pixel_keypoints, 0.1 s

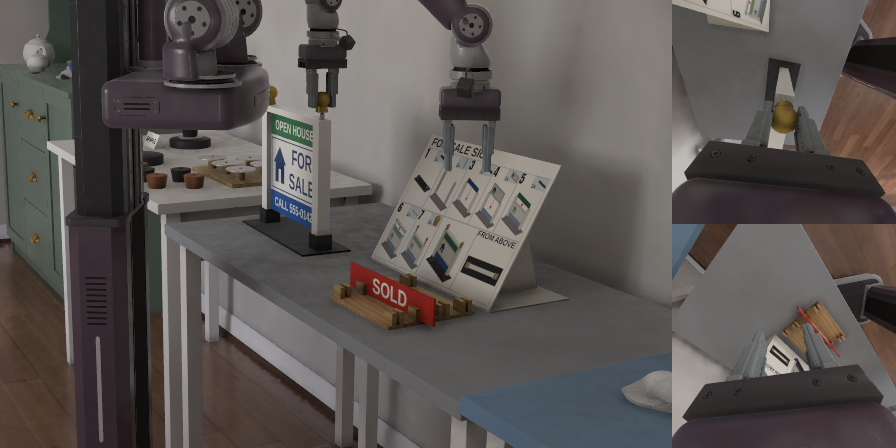R 215 -100 1738, -1 97 23, -100 -2 2, 51. L -30 -264 2296, -2 97 22, -90 8 -43, 33. Base. Camera 602, 2 -97 -23

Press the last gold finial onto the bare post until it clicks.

R632299500 L486239501482323504490323498 B500500500
